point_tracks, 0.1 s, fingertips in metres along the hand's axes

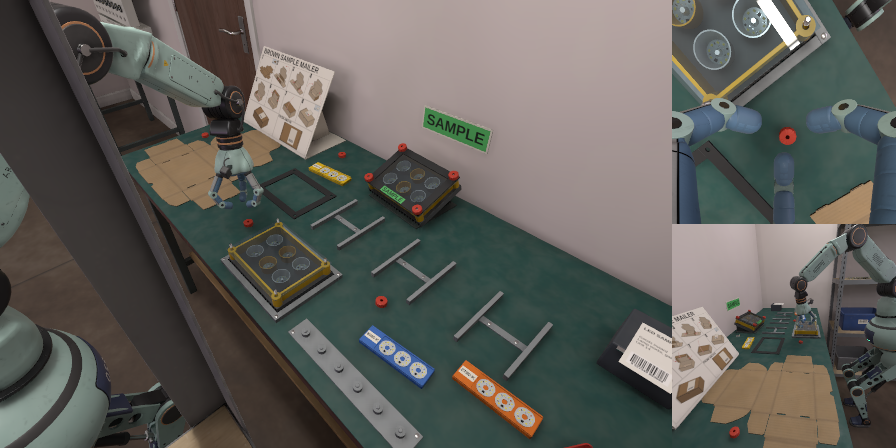R -241 -47 970, 6 90 42, -89 -15 43, 41, tips 0 -28 133, 25 14 133, -25 14 133. Base. Camera 694, -4 -76 -65
0: (232.1, 158.2, 0.919)
1: (249.7, 205.9, 0.957)
2: (231.0, 202.9, 0.983)
3 thumb: (0.000, -0.028, 0.133)
4 index: (0.025, 0.014, 0.133)
5 middle: (-0.025, 0.014, 0.133)
base: (0.000, 0.000, 0.000)

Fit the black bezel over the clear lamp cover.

0: (250.3, 157.9, 0.941)
1: (266.8, 203.3, 0.990)
2: (248.8, 198.7, 1.017)
4 index: (0.024, 0.014, 0.133)
5 middle: (-0.025, 0.015, 0.133)
